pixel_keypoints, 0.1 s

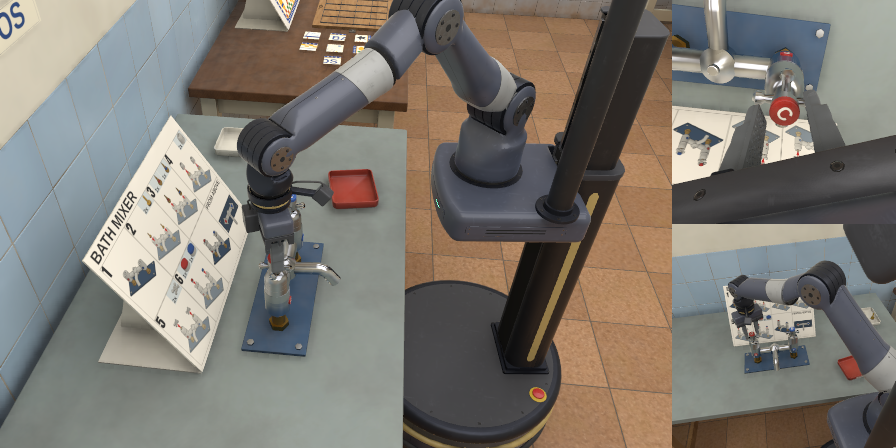R -106 55 1026, -2 75 66, 30 64 -71, 36. Base. Camera 1732, 2 -75 -66

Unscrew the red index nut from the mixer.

R435466500440530501436564499
